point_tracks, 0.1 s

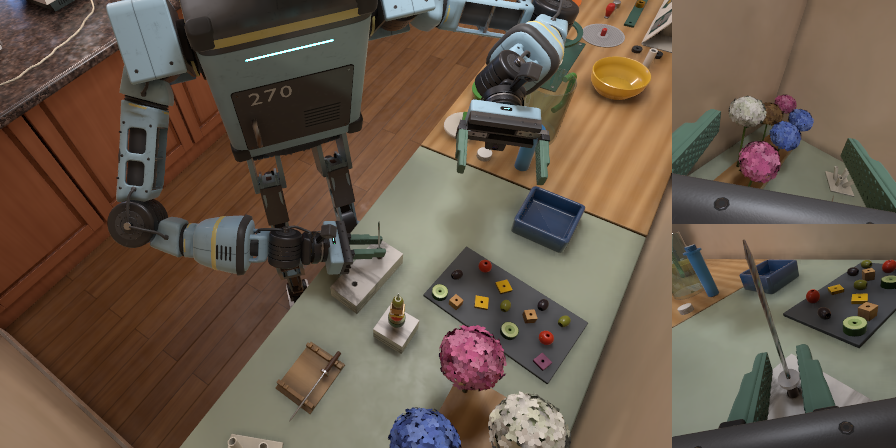R 93 50 1062, 96 0 26, 17 78 -60, 24. L 254 -84 735, -19 83 -52, -98 -16 9, 110. Base. Camera 972, -7 -59 -80
0: (324.5, 246.4, 1.030)
1: (374.9, 237.6, 1.075)
2: (379.2, 253.6, 1.049)
10: (500.9, 112.6, 0.797)
11: (457.8, 162.3, 0.741)
12: (543.8, 174.9, 0.729)
base: (0.000, 0.000, 0.000)

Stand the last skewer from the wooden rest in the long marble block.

0: (319.1, 247.2, 1.029)
1: (369.8, 238.3, 1.074)
2: (374.0, 254.4, 1.047)
10: (501.0, 112.5, 0.797)
11: (457.9, 162.2, 0.741)
12: (543.9, 174.8, 0.729)
